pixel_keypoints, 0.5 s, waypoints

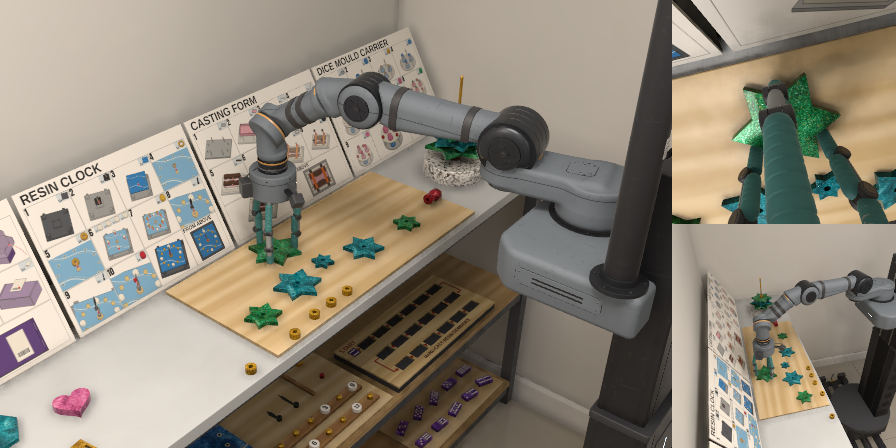R -136 51 1934, -1 85 52, 16 -51 84, 75. Base. Camera 1075, 1 -85 -52

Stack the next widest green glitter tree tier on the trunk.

R451416495448502497457472494 B500500500
